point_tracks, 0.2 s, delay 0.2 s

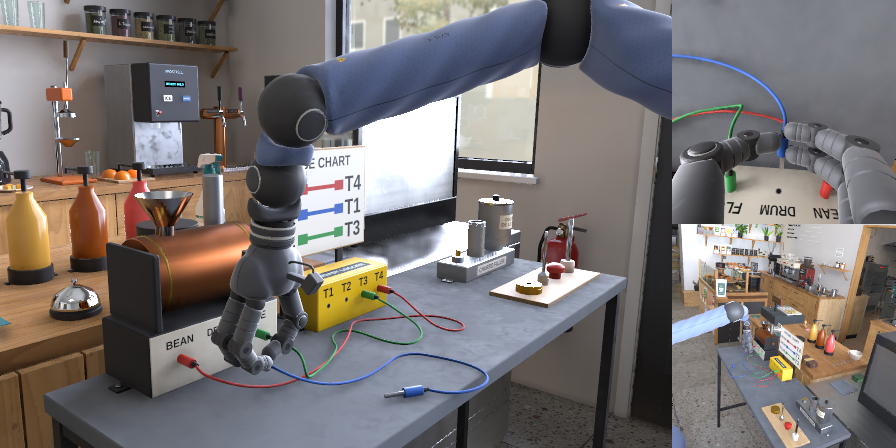R -105 194 862, -11 96 26, -63 14 -76, 4, tips 0 -15 160, 15 9 160, -15 13 161. Base. Camera 397, 1 -98 -19
0: (267.3, 281.2, 0.831)
1: (266.6, 358.4, 0.872)
2: (254.4, 363.7, 0.853)
3: (0.000, -0.015, 0.160)
4: (0.015, 0.009, 0.160)
5: (-0.015, 0.013, 0.161)
base: (0.000, 0.000, 0.000)

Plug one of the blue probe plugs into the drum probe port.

0: (255.9, 278.6, 0.843)
1: (251.2, 352.7, 0.888)
2: (240.4, 356.7, 0.873)
3: (0.000, 0.002, 0.149)
4: (0.015, -0.002, 0.154)
5: (-0.015, -0.003, 0.152)
